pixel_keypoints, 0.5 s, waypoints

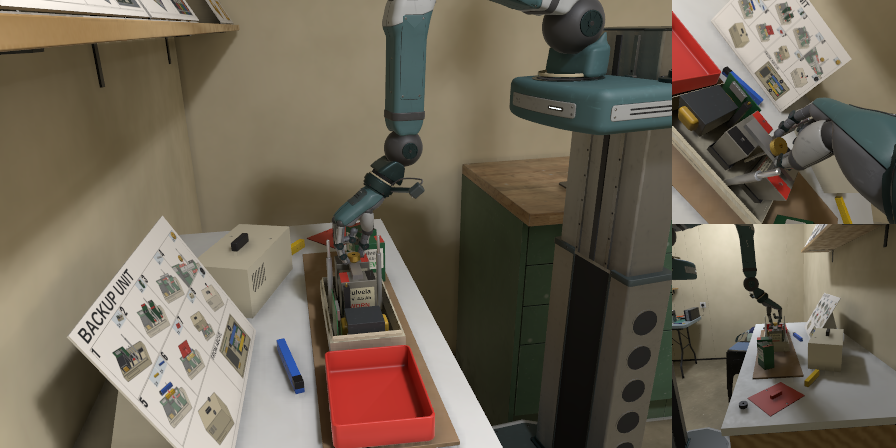R 37 62 1104, 4 93 37, -96 14 -25, 10, tips 4 30 125, 25 67 126, 7 44 71. Camera 587, -5 -94 -35

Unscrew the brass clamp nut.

R515461500522543499512545501t510512496i492485496m500500500
